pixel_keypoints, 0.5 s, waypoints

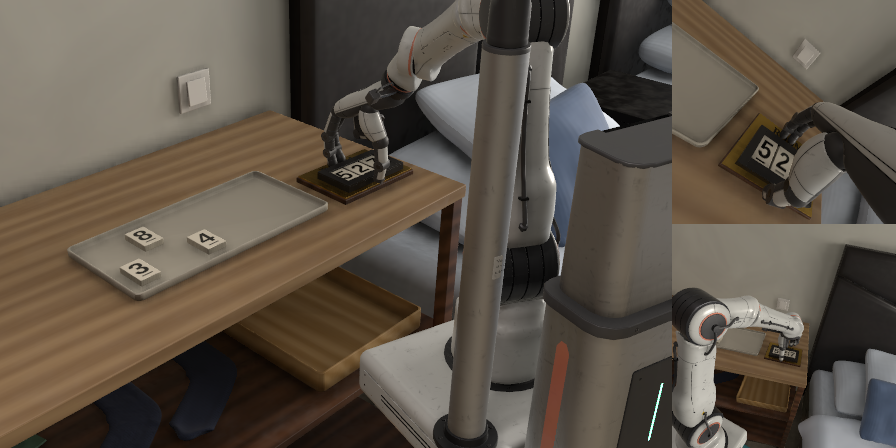R 42 -119 1758, 0 87 50, -72 -34 60, 94, tips 22 9 177, 34 124 178, 9 124 178, -13 58 89, -31 56 81. Base. Camera 785, 1 -87 -48

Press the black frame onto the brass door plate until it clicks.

R521323498542419497499393499t500500500i500500500m500500500r499500505l501500504 B500500500
